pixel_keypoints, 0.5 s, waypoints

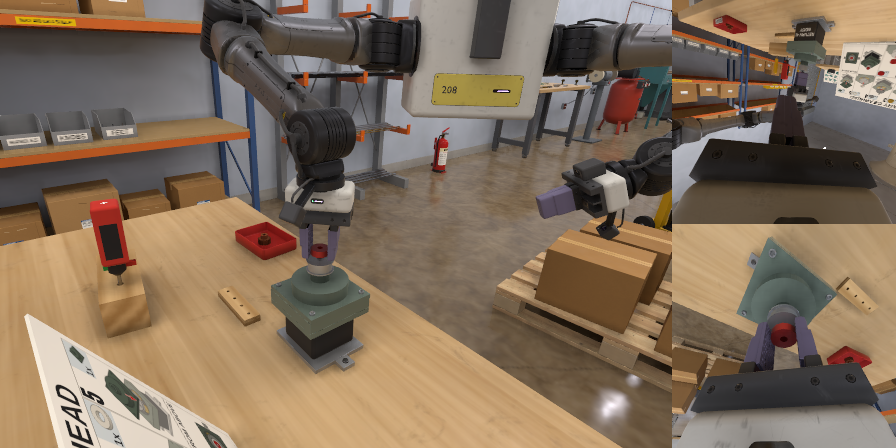R -25 36 617, -2 91 40, -99 -8 12, 28. L 357 -31 673, -92 35 20, -5 40 -92, 0. Base. Camera 467, 2 -91 -41

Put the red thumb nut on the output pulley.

R484424503485539493481530512 L783432501711475497704467504 B500500500
